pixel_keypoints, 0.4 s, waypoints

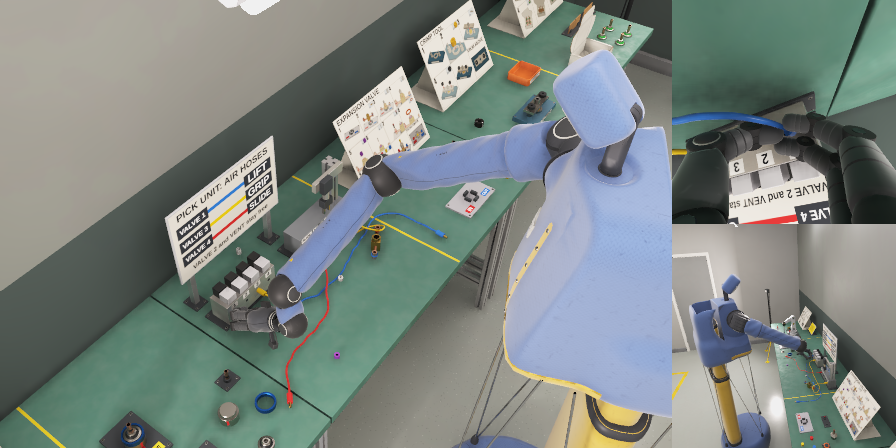R -272 265 2064, -61 1 79, -78 16 -60, 0, tips 0 -12 158, 15 7 158, -15 -1 156. Camera 1699, 0 -70 -71

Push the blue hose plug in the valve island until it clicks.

R427638500409631500403633500t500519488i500485492m500493494
